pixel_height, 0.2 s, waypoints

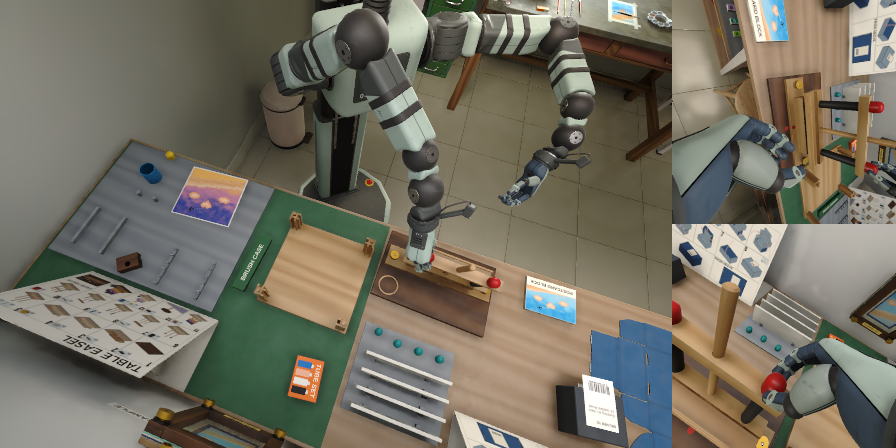R 245 723 248, 42 91 7, -37 24 -90, 18, tips 12 23 104, 19 53 105, 7 53 104, -9 36 47. L 480 718 416, -88 4 -48, -20 -93 30, 20, tips 12 -23 105, 18 -55 105, 3 -55 105, -10 -56 102. Base. Camera 962, 3 91 42, 100 -3 0

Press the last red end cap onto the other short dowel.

R426257229502499500485t504532487i498484494m498485493r500499501 L509196243500500500499t500500500i500500500m500501500r500500500 B500500500
